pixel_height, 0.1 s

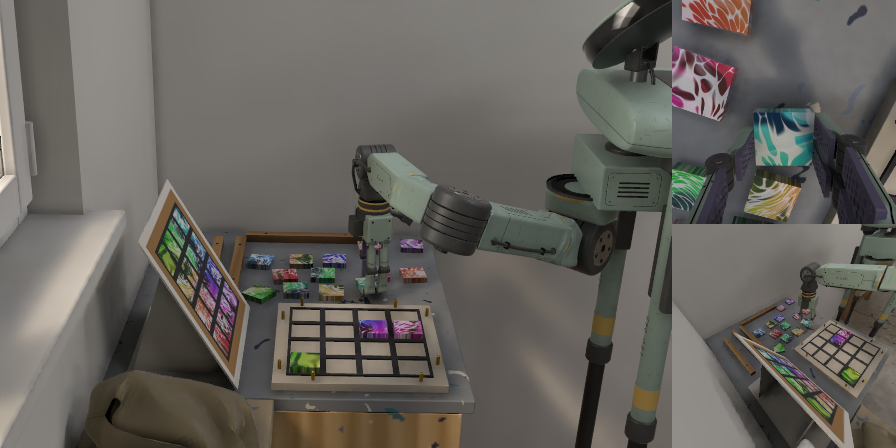R 93 811 1736, 0 100 0, 31 0 -95, 49. Base. Camera 847, 1 37 93, 100 -3 0

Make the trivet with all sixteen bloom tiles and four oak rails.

R362269061500481500491 B500500500
